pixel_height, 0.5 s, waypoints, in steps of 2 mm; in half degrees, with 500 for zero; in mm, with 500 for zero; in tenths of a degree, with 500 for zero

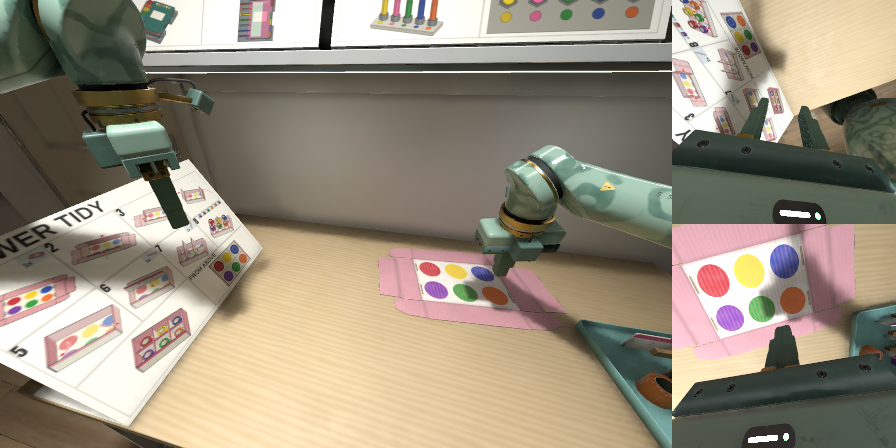R 333 327 328, 18 98 12, 98 -16 -15, 0. L -234 163 279, 0 100 1, 66 1 -75, 43. Base. Camera 1238, 0 55 83, 100 0 0

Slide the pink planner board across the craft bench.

R493264455505512497501 L207231524500543500490 B500501500
